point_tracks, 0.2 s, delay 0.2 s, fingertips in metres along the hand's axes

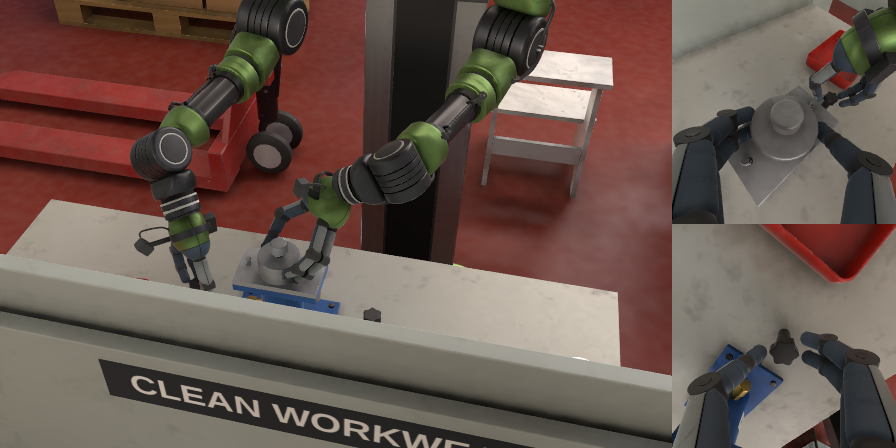R -233 99 1295, 0 75 66, -52 -57 64, 37, tips 0 -28 145, 12 26 147, -12 27 146. L -84 52 1209, -63 76 16, -52 -56 64, 63, tips 0 41 146, 12 -39 147, -12 -39 147. Base. Camera 1835, -1 -75 -66
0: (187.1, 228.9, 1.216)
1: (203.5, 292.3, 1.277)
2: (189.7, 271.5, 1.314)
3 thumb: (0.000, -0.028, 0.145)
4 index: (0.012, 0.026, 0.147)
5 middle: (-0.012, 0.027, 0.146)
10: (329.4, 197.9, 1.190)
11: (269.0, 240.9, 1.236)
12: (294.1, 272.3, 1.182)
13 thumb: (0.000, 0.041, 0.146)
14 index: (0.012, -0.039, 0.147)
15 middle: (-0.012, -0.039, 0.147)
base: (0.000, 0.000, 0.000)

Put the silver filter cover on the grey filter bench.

0: (186.4, 226.3, 1.212)
1: (202.8, 290.1, 1.274)
2: (189.0, 269.2, 1.310)
3 thumb: (0.000, -0.028, 0.146)
4 index: (0.012, 0.026, 0.146)
10: (329.4, 195.1, 1.187)
11: (271.4, 241.5, 1.227)
12: (291.3, 266.3, 1.184)
13 thumb: (0.000, 0.008, 0.136)
14 index: (0.012, -0.012, 0.141)
15 middle: (-0.012, -0.012, 0.141)
